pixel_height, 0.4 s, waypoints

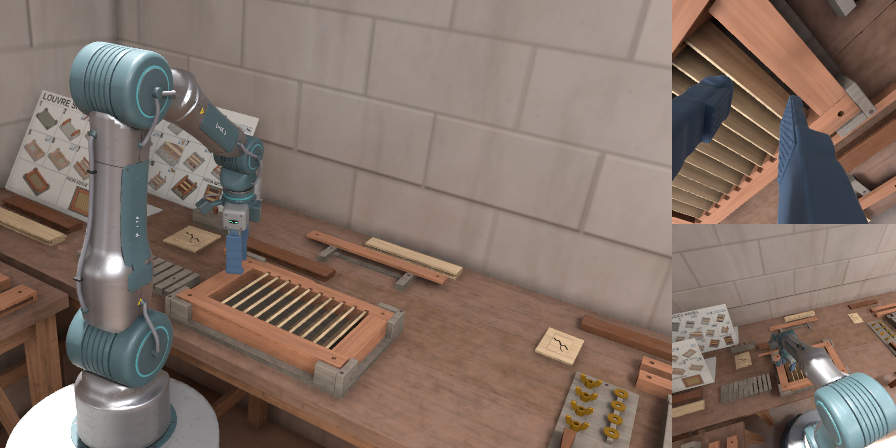R -144 652 1213, 2 99 13, 2 -13 99, 44. Base. Camera 761, 4 42 91, 99 -10 0

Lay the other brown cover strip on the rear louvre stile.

R267249109497440499500 B500500500
